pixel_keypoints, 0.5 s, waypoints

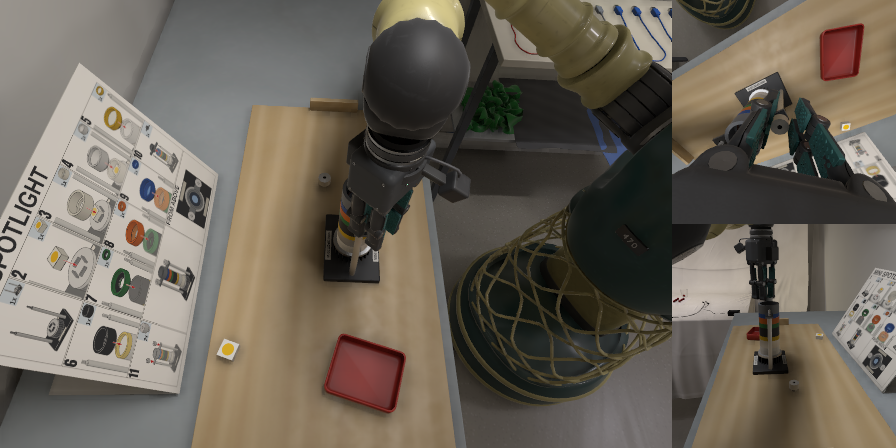R 52 -1 520, -6 53 85, -68 60 -42, 24. Camera 655, 5 -52 -85

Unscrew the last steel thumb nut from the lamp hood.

R550414495553486498517516496
